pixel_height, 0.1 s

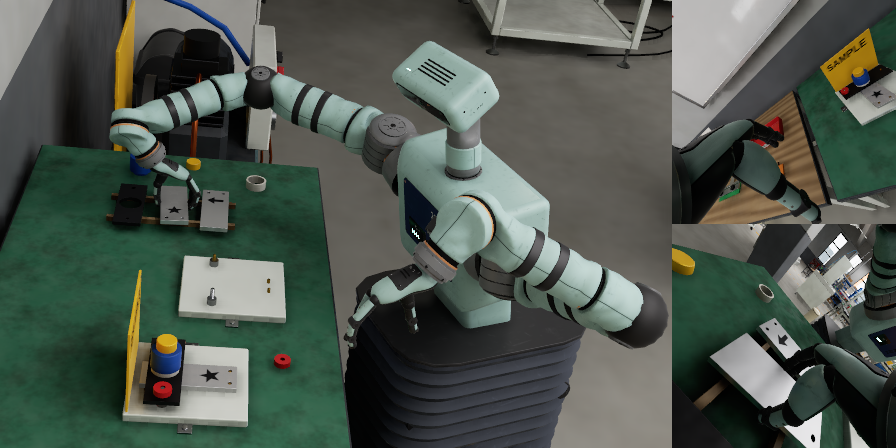R -207 1089 1892, 0 100 -1, 99 0 14, 53, tips 13 7 105, 18 73 106, 3 73 105. L 175 829 1144, 0 100 0, 91 0 41, 81, tips 13 10 103, 18 -89 104, 3 -90 105. Base. Camera 1121, 7 50 86, 99 -13 0

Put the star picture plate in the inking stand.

R176191063500489501485t501517499i499490499m500493499 L382331292500500500500 B500500500
